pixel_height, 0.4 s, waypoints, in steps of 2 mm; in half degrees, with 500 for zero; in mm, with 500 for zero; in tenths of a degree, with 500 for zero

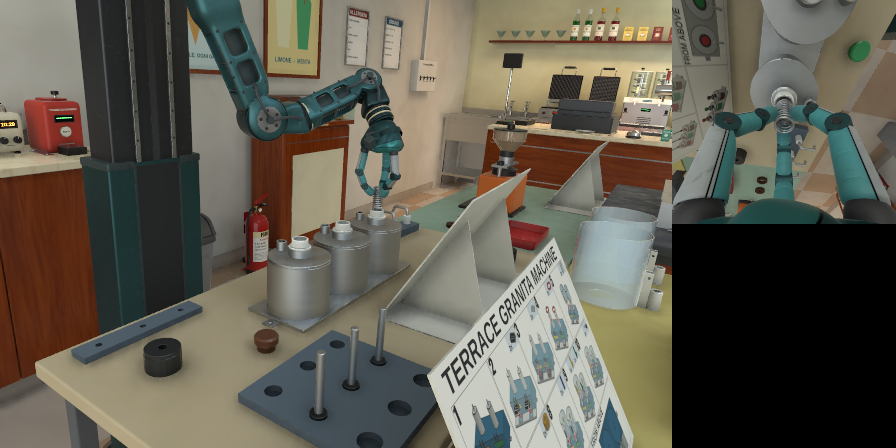R 113 248 1101, 0 100 0, -61 0 80, 18, tips 0 -17 152, 15 9 152, -15 9 152. Base. Camera 1246, 1 29 96, 100 -5 0

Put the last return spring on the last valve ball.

R377193494500500500485t500513494i484491491m516492491 B500500500
